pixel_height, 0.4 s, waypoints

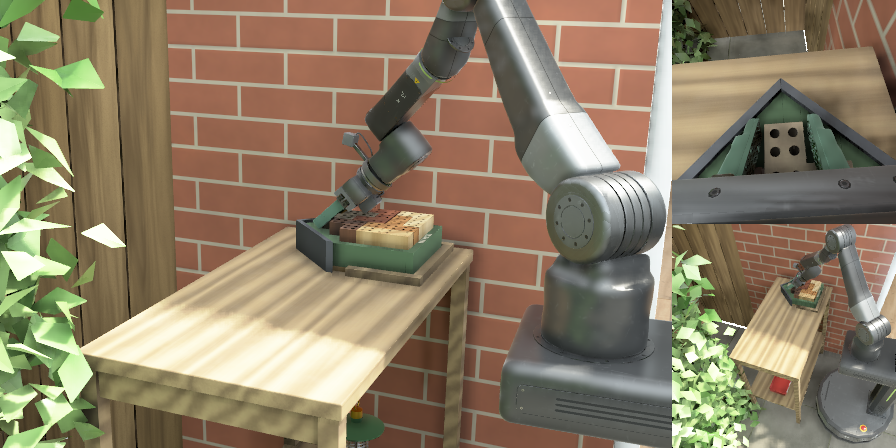R -14 453 1668, -68 68 27, 37 0 93, 42. Base. Camera 525, 0 27 96, 100 -1 0

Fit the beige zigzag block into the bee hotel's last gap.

R325209089500500500505 B500500500
